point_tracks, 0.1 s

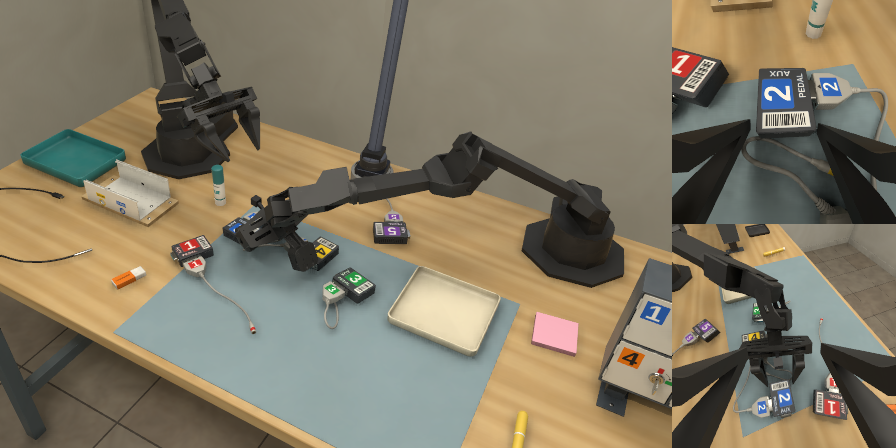R -176 -136 1114, 45 89 3, -73 38 -57, 66. L -168 25 1245, -49 32 81, 69 -43 58, 60. Camera 828, 4 -78 -62
0: (210.1, 90.6, 1.111)
1: (258.3, 142.2, 1.139)
2: (220.1, 156.8, 1.090)
10: (277.4, 216.1, 1.148)
11: (268.3, 226.6, 1.269)
12: (238.3, 243.9, 1.222)

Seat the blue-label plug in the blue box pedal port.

0: (210.1, 90.6, 1.110)
1: (258.3, 142.1, 1.139)
2: (220.2, 156.9, 1.090)
10: (280.7, 200.0, 1.121)
11: (270.2, 212.6, 1.241)
12: (239.9, 229.3, 1.194)
